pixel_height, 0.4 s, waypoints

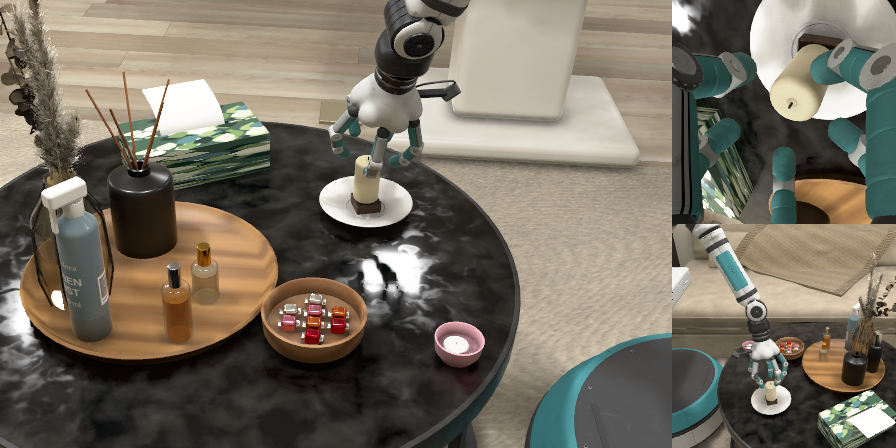R 81 646 1127, -15 93 33, -62 17 -77, 66, tips 0 -41 147, 38 -13 147, 24 33 146, -24 33 146, -39 -13 146. Camera 762, 3 57 82, 100 -4 0

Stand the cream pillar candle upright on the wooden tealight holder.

R392120175500500500501t500500500i501500499m500500500r500500500l500500501
